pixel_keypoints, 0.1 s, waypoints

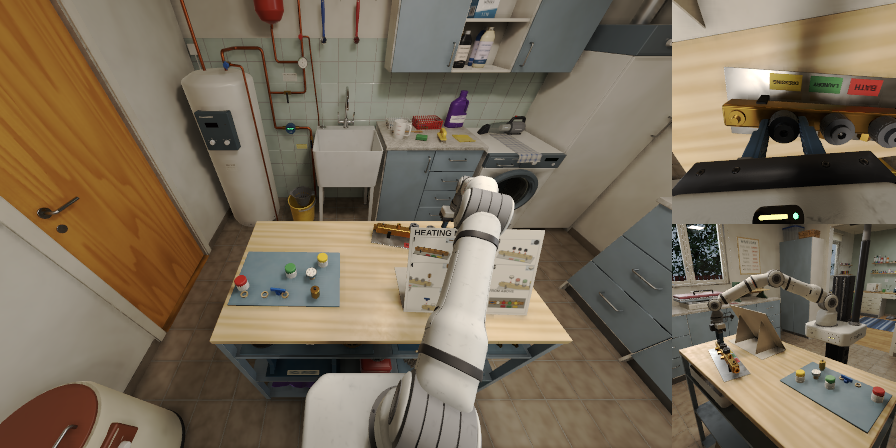R 480 32 959, 0 74 67, -100 -6 7, 38. Base. Head 0 42. Camera 753, 0 -74 -67

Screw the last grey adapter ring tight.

R620477500618510500601509501 B501500500 E498500
